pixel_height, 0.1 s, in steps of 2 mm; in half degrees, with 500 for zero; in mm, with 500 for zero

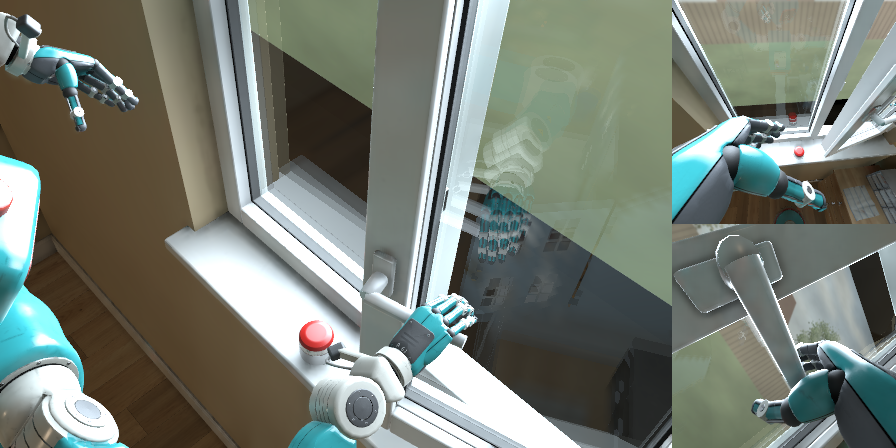R 125 653 425, 62 63 46, 39 -76 51, 43, tips 10 5 82, 14 57 83, 3 57 83, -8 57 80, -19 56 72. L -249 479 585, 54 67 -50, -46 -26 -85, 63, tips 10 8 81, 14 -69 82, 3 -70 83, -8 -70 80, -19 -69 68. Camera 2308, 0 75 66, 100 0 0

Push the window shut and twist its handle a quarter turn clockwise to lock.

R452323822500501499492t500504500i500496500m500495500r500495500l500496500 L104111915500500500500
